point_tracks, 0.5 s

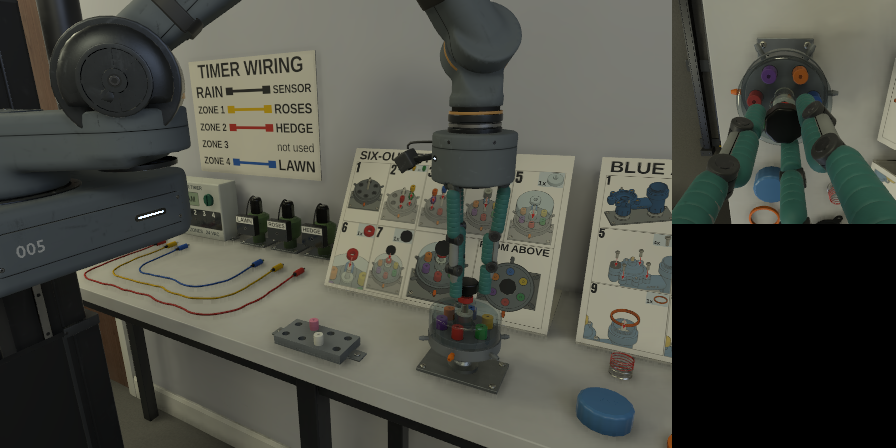R 175 77 610, 3 96 28, -19 -27 94, 31. Base. Camera 388, -4 -96 -28
0: (470.1, 193.0, 0.577)
1: (474.6, 288.3, 0.586)
2: (456.9, 273.4, 0.634)
base: (0.000, 0.000, 0.000)

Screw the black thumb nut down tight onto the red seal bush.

0: (470.8, 192.9, 0.577)
1: (453.0, 284.7, 0.599)
2: (478.1, 275.9, 0.624)
